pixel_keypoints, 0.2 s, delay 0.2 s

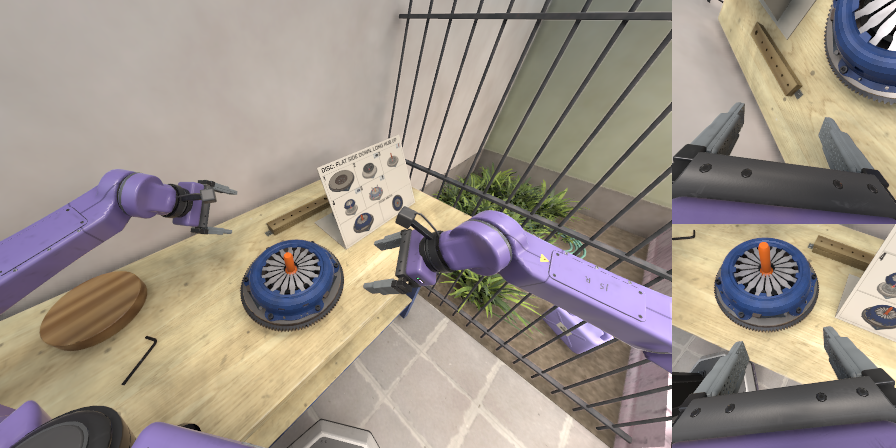R 88 88 478, -62 29 73, 30 -77 56, 94. L -287 -33 593, 34 10 93, -10 99 -6, 94. Base. Camera 1427, 0 -73 -68

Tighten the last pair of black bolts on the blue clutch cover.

done
